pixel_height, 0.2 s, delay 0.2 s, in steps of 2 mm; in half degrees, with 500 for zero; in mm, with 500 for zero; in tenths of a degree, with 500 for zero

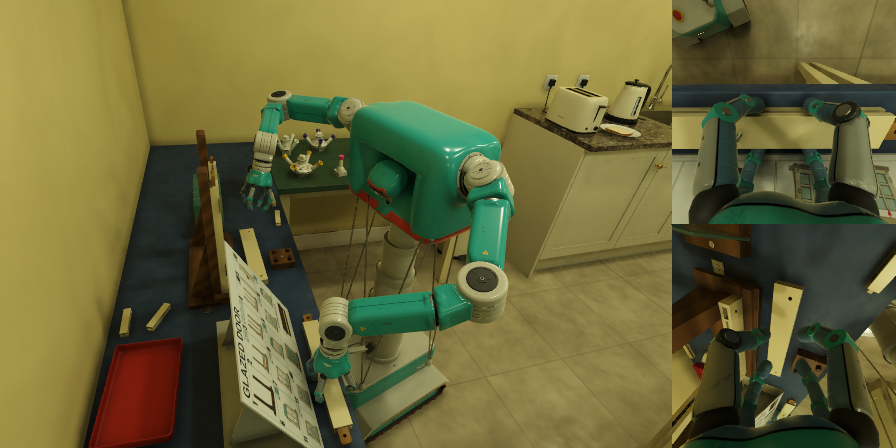R -222 697 1142, -15 95 -28, 96 7 -28, 44, tips 0 -29 123, 29 0 123, 0 28 123, -29 0 123. L 44 811 563, 1 100 0, 88 0 -48, 62, tips 0 37 123, 37 0 123, 0 -38 124, -37 0 124. Base. Camera 1585, 4 55 84, 100 -7 0

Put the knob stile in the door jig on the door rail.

R254206444500500500501t500500500i500500500m500500500r500500500 L329383389500500500478t500470487i461500481m500541480r541500480 B500500500
